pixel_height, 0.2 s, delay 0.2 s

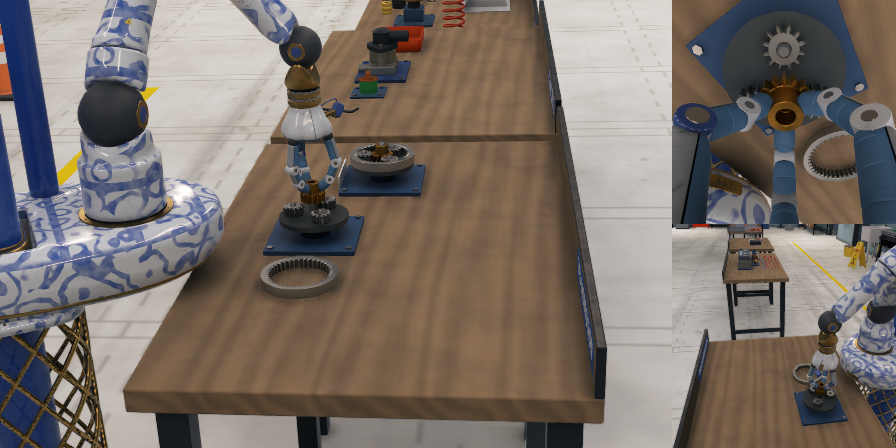R -87 712 1917, 0 100 -1, 36 -1 -93, 21, tips 0 -18 146, 18 10 146, -14 8 146. Base. Camera 821, -2 38 92, 100 6 0

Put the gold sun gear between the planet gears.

R310187100500500500485t500520488i475484483m525486483 B500500500
